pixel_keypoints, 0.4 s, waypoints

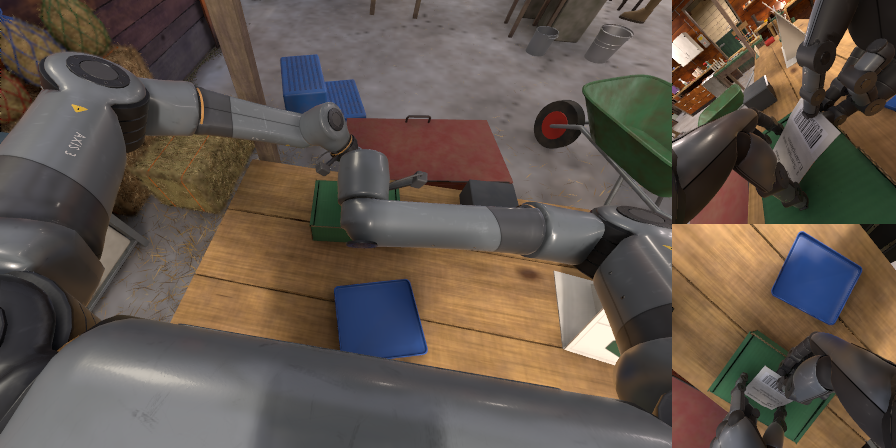R 72 -40 592, 10 -38 92, -4 92 39, 0, tips 17 47 121, 25 58 124, 6 58 123, -13 42 57. L 78 -73 675, 0 58 82, -100 -5 3, 58, tips 17 5 124, 28 -95 126, 6 -44 66, -13 -42 58. Base. Head 9 59. Camera 634, 0 -52 -86

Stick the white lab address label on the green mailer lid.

R531499484531463487530475487t504523488i499487495m500489494r500499501 L533407512516459509540460510t500496501i500502501m500500500r500500500 B500500500
